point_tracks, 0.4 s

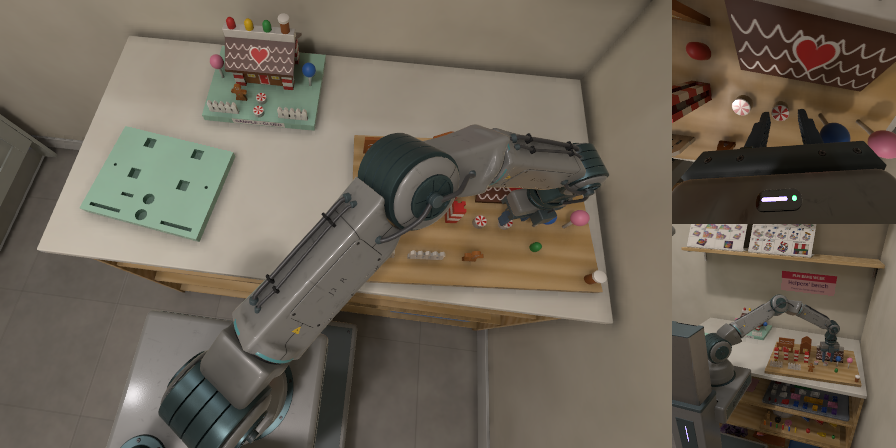R 402 -14 791, 1 34 94, 98 -20 7, 39. Base. Camera 797, 0 -34 -94
0: (541.8, 194.5, 0.679)
1: (500.4, 219.4, 0.789)
2: (525.2, 214.1, 0.793)
base: (0.000, 0.000, 0.000)

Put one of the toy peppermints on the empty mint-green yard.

0: (534.2, 199.1, 0.697)
1: (494.8, 223.3, 0.807)
2: (519.0, 218.0, 0.811)
